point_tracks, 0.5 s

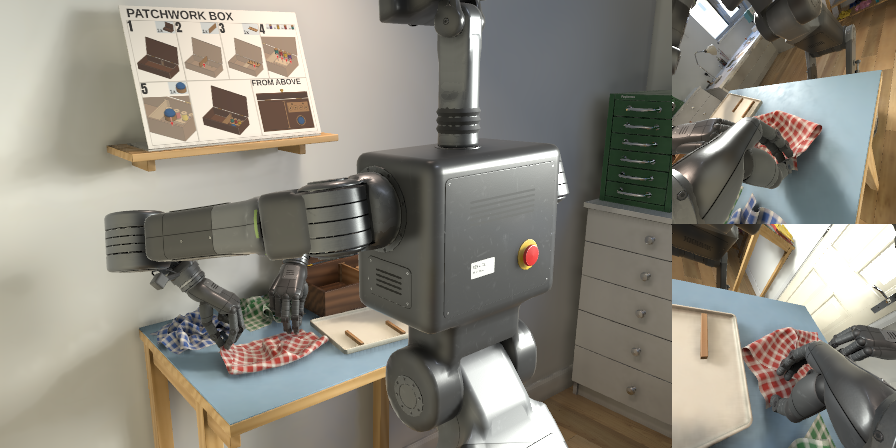R -93 231 1378, 1 98 22, -23 21 -95, 29, tips 15 25 124, 23 69 125, 6 69 126, -10 40 66, -22 39 59. L -237 249 1259, 5 97 25, -100 2 10, 0, tips 16 -43 122, 23 -57 124, 6 -54 123, -10 -43 56, -22 -42 51. Base. Camera 604, -2 -97 -26
0: (293.5, 273.5, 1.352)
1: (297.8, 319.4, 1.401)
2: (291.5, 327.4, 1.354)
3: (0.015, 0.025, 0.124)
4: (0.023, 0.069, 0.125)
5: (0.006, 0.069, 0.126)
6: (-0.010, 0.040, 0.066)
7: (-0.022, 0.039, 0.059)
10: (216.8, 287.6, 1.229)
11: (217.7, 341.2, 1.260)
12: (226.9, 341.1, 1.258)
13: (0.016, -0.043, 0.122)
14: (0.023, -0.057, 0.124)
15: (0.006, -0.054, 0.123)
16: (-0.010, -0.043, 0.056)
17: (-0.022, -0.042, 0.051)
base: (0.000, 0.000, 0.000)

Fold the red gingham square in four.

0: (293.7, 278.8, 1.356)
1: (298.1, 324.4, 1.406)
2: (291.6, 332.5, 1.359)
7: (-0.021, 0.039, 0.060)
10: (216.7, 287.6, 1.229)
11: (217.6, 341.2, 1.260)
12: (226.9, 341.2, 1.258)
13: (0.017, -0.053, 0.118)
14: (0.022, -0.051, 0.122)
15: (0.006, -0.051, 0.122)
16: (-0.011, -0.042, 0.056)
17: (-0.021, -0.041, 0.052)
